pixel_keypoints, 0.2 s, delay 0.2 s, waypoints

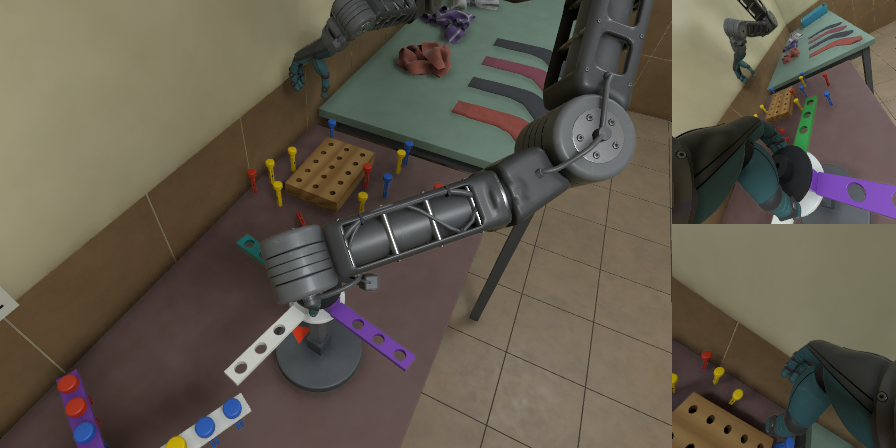R -64 -340 1054, -1 68 74, -88 -36 32, 60, tips 15 9 124, 21 84 125, 4 84 125, -12 85 122. L -29 98 676, -2 67 74, 0 74 -67, 75, tips 10 -3 124, 25 -92 126, 7 -93 125, -10 -43 55. Base. Camera 797, 2 -67 -74

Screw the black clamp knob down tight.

R472227501t501500500i500500500m500501499r500500500 L479517501480622509480559494t500484500i499507501m501509500r500500500 B500500500
